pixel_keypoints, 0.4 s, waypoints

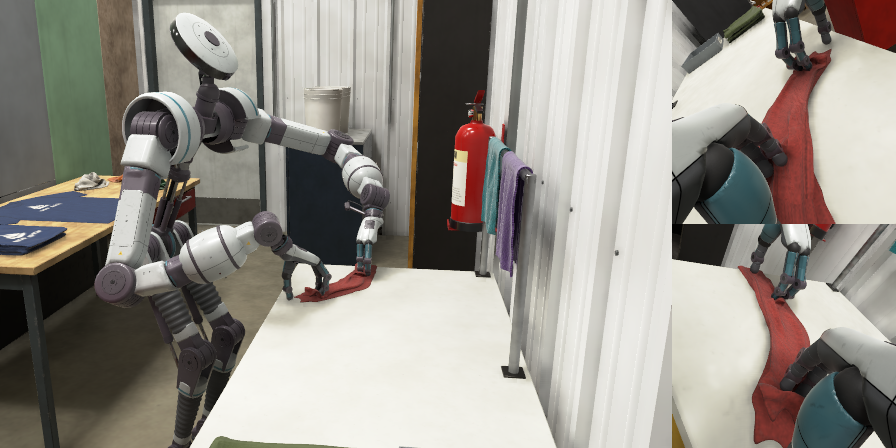R -97 206 1844, 2 96 27, 90 -14 41, 76, tips 21 11 153, 30 107 155, 6 108 155. L 99 145 2076, -2 97 23, 13 -23 96, 79, tips 22 -8 153, 30 -109 154, 6 -106 154. Base. Camera 1502, 0 -97 -26

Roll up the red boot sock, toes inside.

R465544500454604502481595499t500499500i500500500m500498500 L528508499529551501526565496t499502500i500501500m500500500 B500500500
